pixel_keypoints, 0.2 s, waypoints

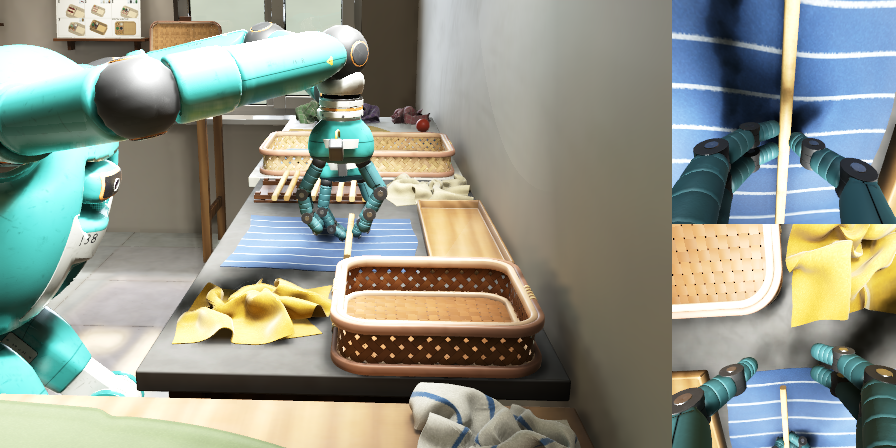R 7 -3 1088, 0 96 27, -100 -1 5, 49, tips 0 -34 146, 12 33 147, -12 33 147. L 22 9 1306, 9 96 27, 99 -7 -7, 7, tips 0 13 146, 12 -11 146, -12 -11 146. Base. Camera 391, 0 -96 -27

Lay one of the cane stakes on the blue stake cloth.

R504370500530496500478495500t500500500i500500500m500500500 L506406501518509501506509500t500491496i500507497m500506498 B500500500
